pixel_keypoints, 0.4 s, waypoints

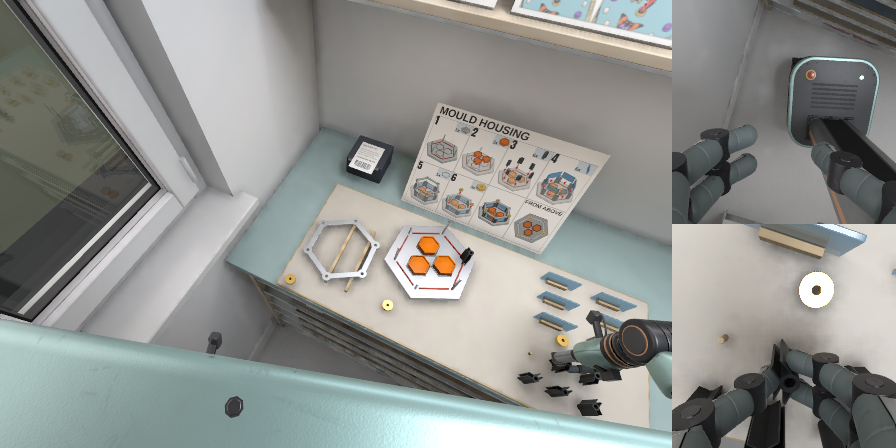R 513 309 712, 0 51 86, 99 10 -6, 2, tips 0 -10 146, 12 10 147, -12 10 147. L -225 330 641, 0 52 86, 99 13 -8, 38, tips 0 28 146, 12 -27 147, -12 -27 147. Base. Camera 826, 0 -52 -86

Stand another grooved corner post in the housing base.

R787679420738694431747695432t500516493i500488495m500487494 L366735500401747500374740500t500500500i500500500m500500500
